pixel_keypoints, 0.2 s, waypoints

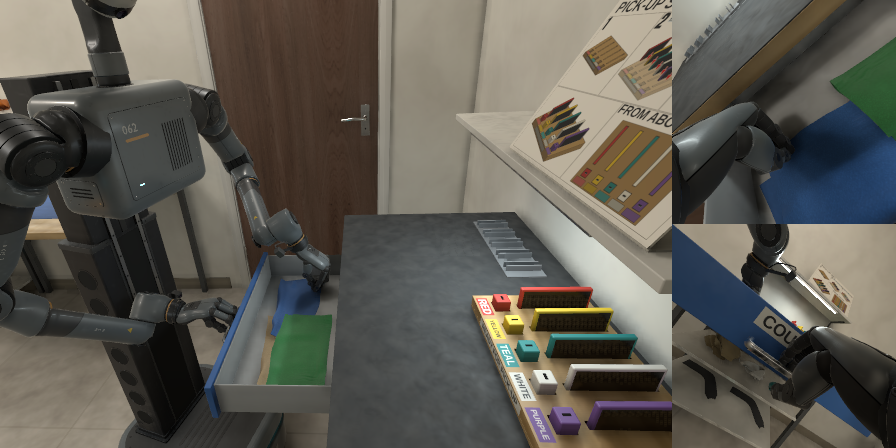R -281 276 1007, 68 67 30, 74 -59 -34, 24, tips 17 27 123, 25 67 125, 6 67 124, -14 67 121. L -65 191 1135, -10 89 45, -99 -11 0, 0, tips 15 -45 122, 24 -50 125, 6 -50 124, -13 -47 121. Base. Camera 1379, -5 -89 -45

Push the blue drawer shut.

R362610500392655499400645501t500500500i500500501m500501500r500500500 L481542503474590503480592503t506473486i498518491m500508495r500500500 B500500500
